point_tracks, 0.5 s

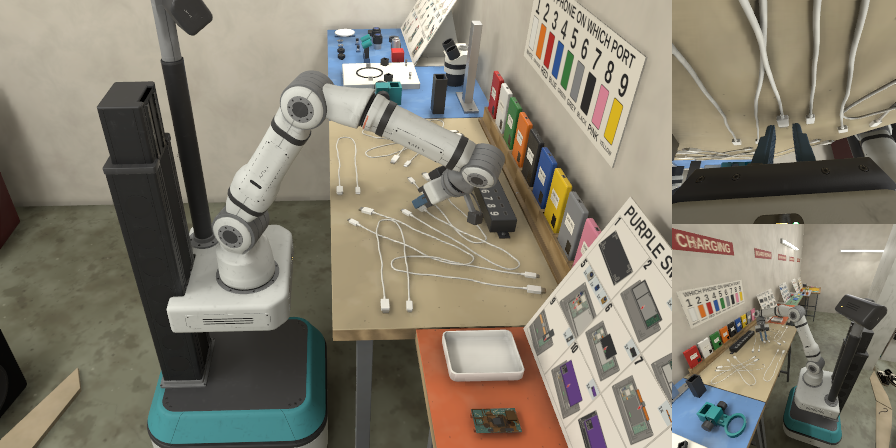R 199 -53 1340, -40 27 88, -81 35 -47, 23. Base. Camera 772, -1 -81 -59
0: (452.0, 182.4, 1.235)
1: (428.8, 196.6, 1.350)
2: (415.0, 202.7, 1.330)
base: (0.000, 0.000, 0.000)

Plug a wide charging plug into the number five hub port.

0: (451.2, 188.0, 1.243)
1: (428.2, 201.6, 1.358)
2: (414.5, 207.8, 1.338)
